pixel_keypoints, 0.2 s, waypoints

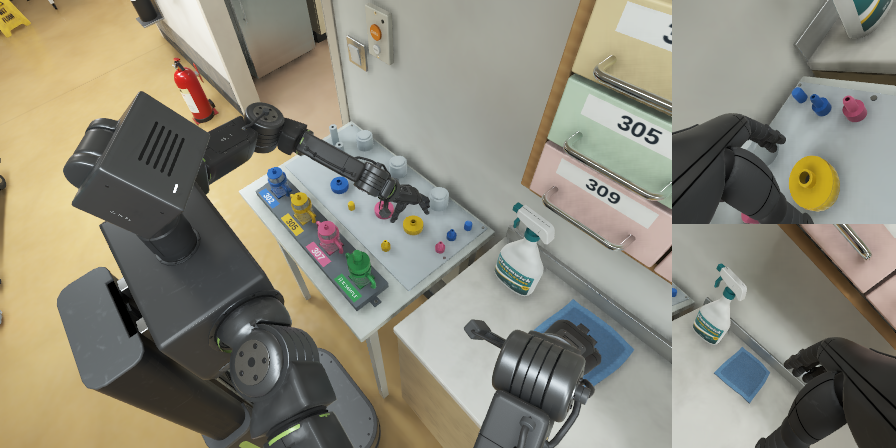R 295 188 583, 14 58 80, 79 -56 26, 81, tips 13 -10 103, 18 89 104, 3 90 105, -11 90 102, -24 88 86. L 206 -26 1153, 13 58 80, -96 29 -5, 81, tips 13 10 104, 20 -89 105, 5 -89 105, -8 -34 55, -18 -33 50. Base. Camera 1009, -15 -58 -80

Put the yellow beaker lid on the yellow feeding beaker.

R731649499681732500728664499 L576448512559497512593480511t500500500i500501500m500500500r500500500l501500500 B500500500
